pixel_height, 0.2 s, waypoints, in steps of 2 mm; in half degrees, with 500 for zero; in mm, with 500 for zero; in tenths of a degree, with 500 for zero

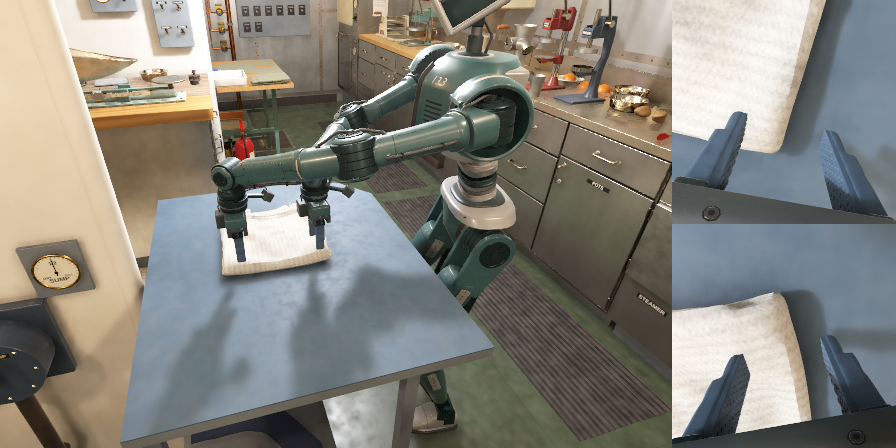R -51 591 896, 1 100 0, 31 -1 -95, 56. L -240 591 843, 0 100 1, 26 1 -96, 56. Base. Camera 1490, 0 52 85, 100 0 0

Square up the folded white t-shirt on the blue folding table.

R315237449500503500500 L239249449500497500500 B500500500
